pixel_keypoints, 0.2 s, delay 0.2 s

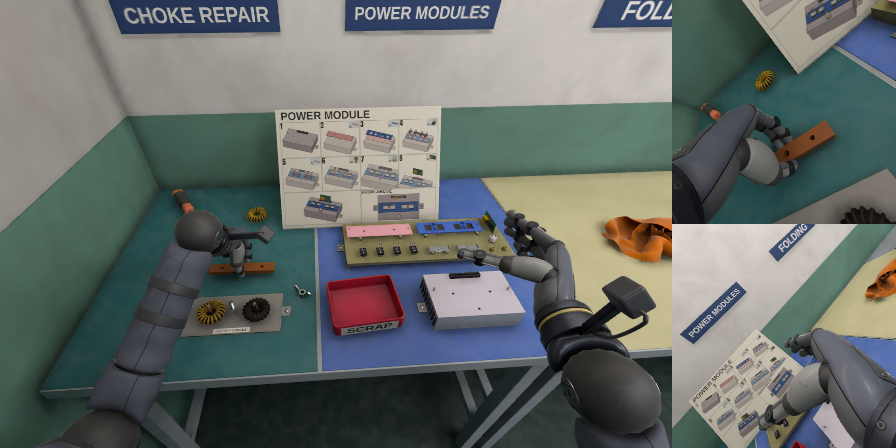R 233 18 475, -59 -44 68, 80 -44 41, 96, tips 15 -12 123, 21 106 124, 4 106 125, -13 107 122, -28 104 102. L -212 95 722, 0 77 64, 5 64 -76, 19, tips 15 -28 125, 24 -61 126, 6 -61 126, -10 -42 56, -22 -42 51. Base. Camera 1387, 0 -76 -66

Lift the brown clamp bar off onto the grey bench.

R741583499 L397506509407570517408558501t503481495i498509497m500509497r500499500l501500500 B500500500
